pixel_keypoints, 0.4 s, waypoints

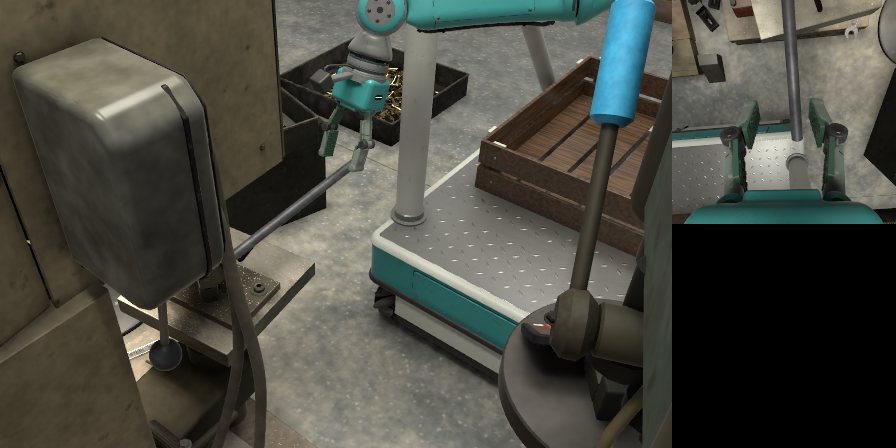R 10 -109 1091, -26 89 38, -73 -43 53, 52. Camera 1116, -1 -78 -63

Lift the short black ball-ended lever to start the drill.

R545324374522458361491421372
